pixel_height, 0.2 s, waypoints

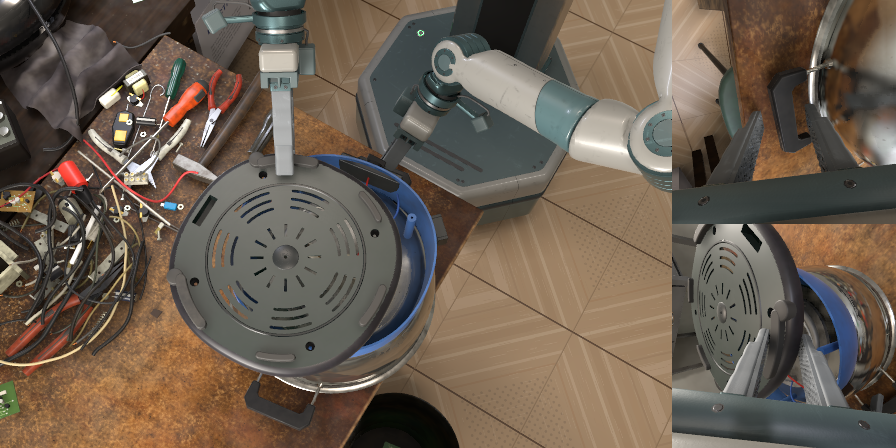R -67 995 488, 2 71 -70, -1 70 71, 36. L 86 1238 591, -40 87 -28, -35 -43 -83, 50. Camera 1270, 0 93 37, 100 0 0

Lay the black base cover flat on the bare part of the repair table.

R247192282498507501464 L389158056
